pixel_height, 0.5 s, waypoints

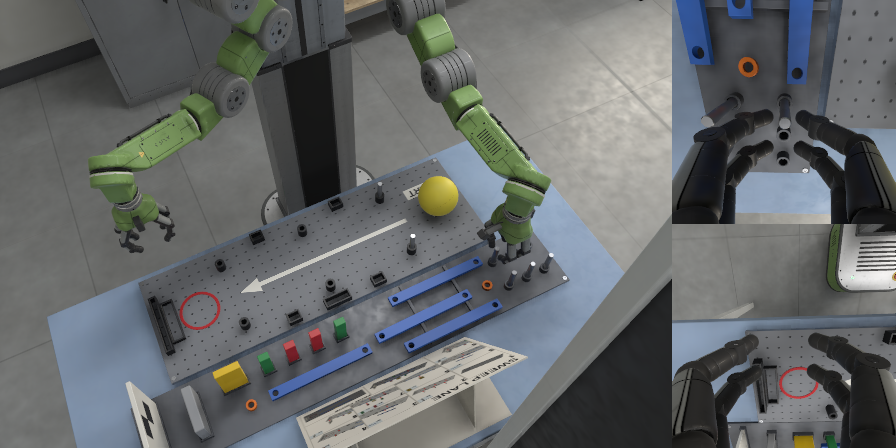R -487 1185 701, 0 100 0, 91 0 42, 49, tips 18 -32 147, 18 32 147, -18 32 147, -18 -32 147. L 329 1263 693, 0 100 0, -43 0 91, 21, tips 18 19 146, 18 -19 146, -18 -19 147, -18 19 147. Base. Camera 1325, -4 85 52, 100 5 0

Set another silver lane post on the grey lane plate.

R150235140500500500501t500500500i500501500m500501500r500499500 L503246062500500499484t500490500i500507500m500510500r500491500 B500500500
